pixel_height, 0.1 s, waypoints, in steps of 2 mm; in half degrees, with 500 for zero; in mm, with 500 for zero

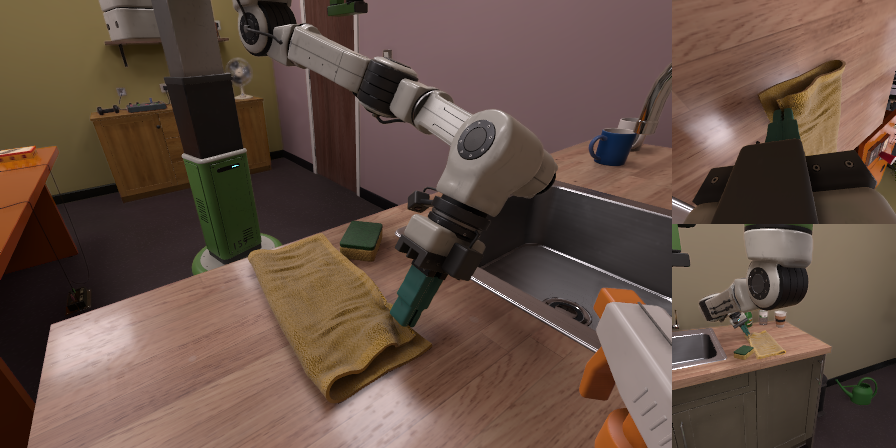R 76 304 325, -45 87 -22, -78 -50 -38, 3. Camera 1251, -2 46 89, 100 5 0

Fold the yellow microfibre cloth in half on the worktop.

R412317469500501500502
